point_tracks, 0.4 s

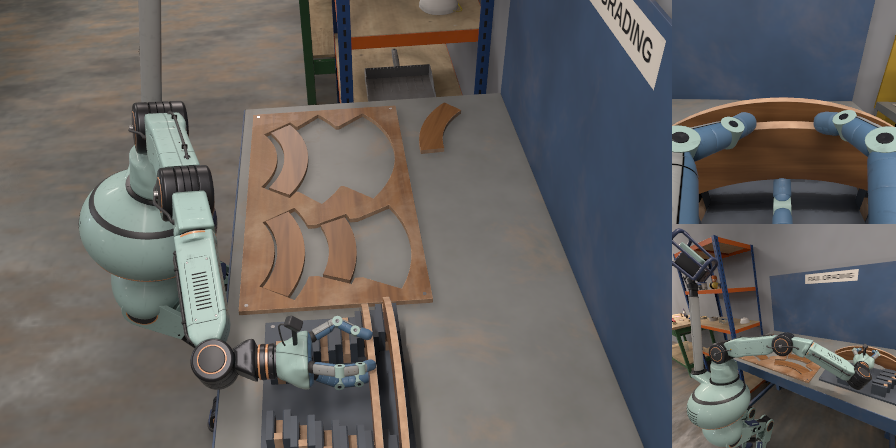R 50 221 1263, 100 -5 0, 5 93 -35, 66, tips 0 -36 146, 32 19 146, -45 23 146. Base. Camera 1115, -5 -76 -65
0: (293.1, 359.5, 1.263)
1: (363.5, 330.4, 1.278)
2: (366.7, 382.0, 1.247)
3: (0.000, -0.036, 0.146)
4: (0.032, 0.019, 0.146)
5: (-0.045, 0.023, 0.146)
base: (0.000, 0.000, 0.000)

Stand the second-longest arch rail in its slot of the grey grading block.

0: (270.2, 349.0, 1.249)
1: (341.6, 315.2, 1.269)
2: (344.3, 378.2, 1.233)
3: (0.000, -0.049, 0.146)
4: (0.043, 0.025, 0.146)
5: (-0.052, 0.029, 0.146)
